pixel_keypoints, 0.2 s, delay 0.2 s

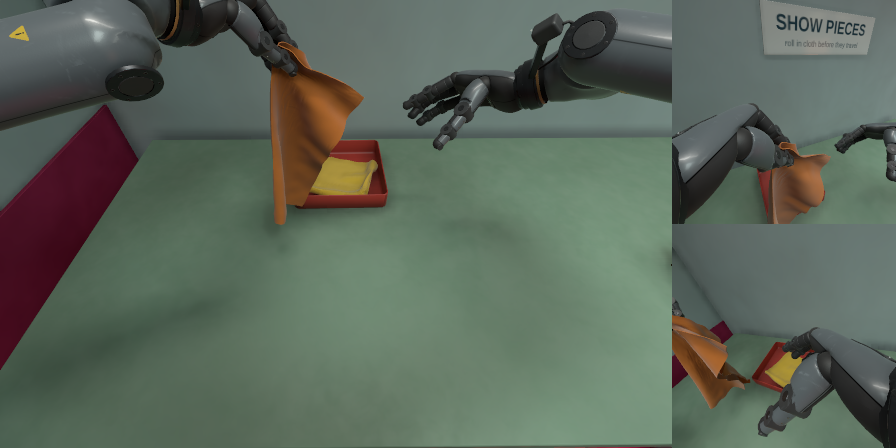R 148 -166 513, -75 56 36, -18 -69 70, 96, tips 16 -13 122, 29 106 124, 6 107 125, -18 107 121. L -65 -225 430, 63 38 67, -6 89 -45, 0, tips 16 -39 125, 24 -52 125, 6 -53 126, -13 -48 121. Base. Head 0 49. Camera 536, 0 -66 -75

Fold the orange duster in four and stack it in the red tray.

R656268500t500500500i500500500m500500500r500500500 L372154478451263507453245497t503474490i499515494m500509495r500500501 B500500500
